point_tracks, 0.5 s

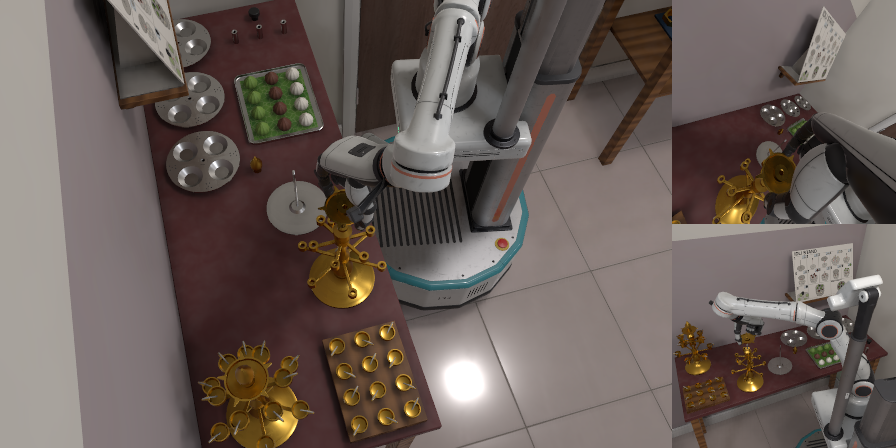R 15 -35 1187, -3 52 85, -64 -66 38, 44, tips 22 20 177, 21 108 178, 9 64 89, -15 60 80, -31 59 72. Base. Camera 1358, 0 -47 -88
0: (345.7, 165.3, 1.085)
1: (354.2, 215.6, 1.175)
2: (331.7, 192.9, 1.200)
3: (0.022, 0.020, 0.177)
4: (0.021, 0.108, 0.178)
5: (0.009, 0.064, 0.089)
6: (-0.015, 0.060, 0.080)
7: (-0.031, 0.059, 0.072)
base: (0.000, 0.000, 0.000)

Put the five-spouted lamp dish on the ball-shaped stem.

0: (342.6, 169.6, 1.093)
1: (349.7, 217.0, 1.185)
2: (332.7, 199.9, 1.205)
3: (0.022, 0.037, 0.175)
4: (0.023, 0.089, 0.175)
7: (-0.030, 0.059, 0.073)
